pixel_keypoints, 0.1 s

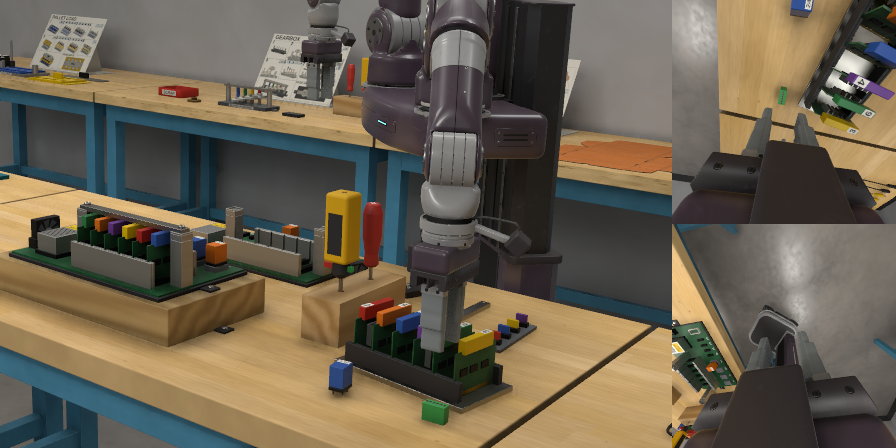R -37 -300 2368, -4 97 24, 59 -17 79, 40. L 131 140 1282, -4 97 24, 53 -18 83, 34. Base. Camera 1415, 4 -97 -24

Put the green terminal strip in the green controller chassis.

R485227500 L608543502 B500500500
